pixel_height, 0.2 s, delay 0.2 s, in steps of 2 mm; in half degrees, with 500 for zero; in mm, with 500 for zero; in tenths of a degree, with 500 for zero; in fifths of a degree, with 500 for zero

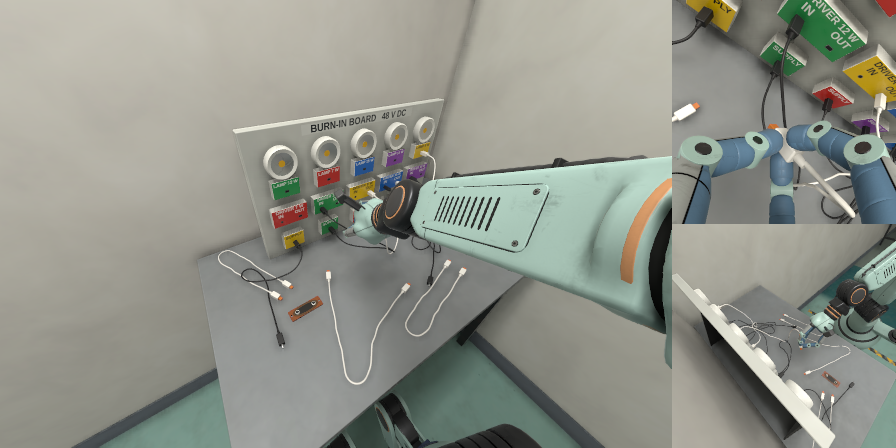R 56 355 435, -24 68 70, 85 -21 49, 6, tips 0 -10 144, 11 4 144, -11 4 144. Base. Head -31 39. Camera 1344, 0 63 78, 100 0 0

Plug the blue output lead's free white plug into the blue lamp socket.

R362205508525521512494t500507496i480495488m521495488 B500500500 E500500
